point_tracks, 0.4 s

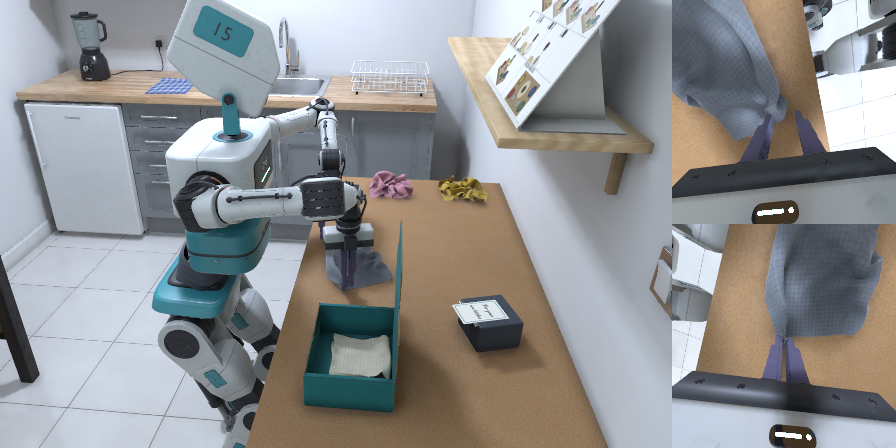R 32 157 1498, 0 88 47, 99 -7 15, 7. L -17 37 1724, 0 88 47, -97 -11 20, 40. Base. Camera 1673, 0 -88 -47
0: (347.1, 242.4, 1.441)
1: (341.6, 280.5, 1.496)
2: (351.3, 279.6, 1.500)
10: (329.5, 200.7, 1.668)
11: (320.5, 233.7, 1.730)
12: (338.9, 235.9, 1.718)
base: (0.000, 0.000, 0.000)

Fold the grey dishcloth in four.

0: (347.0, 242.3, 1.442)
1: (342.0, 280.4, 1.497)
2: (350.6, 279.6, 1.500)
10: (330.4, 205.2, 1.675)
11: (321.4, 237.9, 1.737)
12: (339.7, 240.1, 1.725)
